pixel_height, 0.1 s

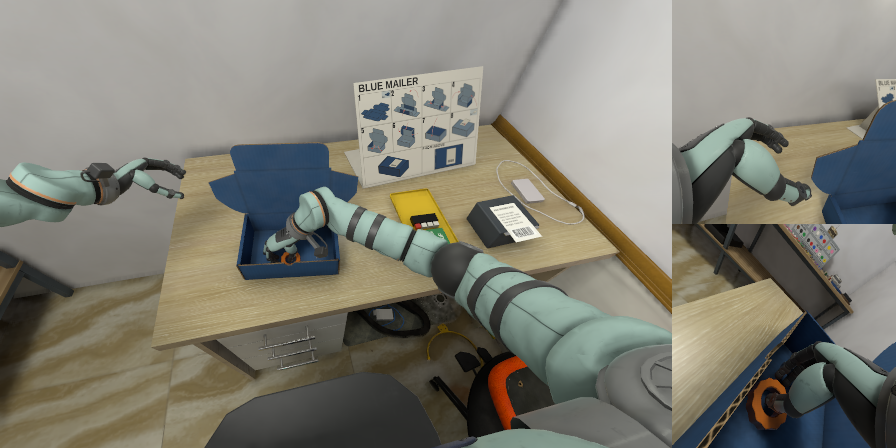R -120 604 341, 0 100 0, -100 0 -9, 21, tips 13 23 104, 18 57 105, 3 56 105. L -323 410 411, 71 67 22, 29 -1 -96, 55, tips 13 -6 105, 18 -73 105, 4 -73 105. Base. Head -12 47. Camera 620, 2 80 60, 100 -2 0

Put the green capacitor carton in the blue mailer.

R282258017500500500530t500483500i499517500m500518500 L178182210500500500501t500500500i500499500m500499500 B500500500
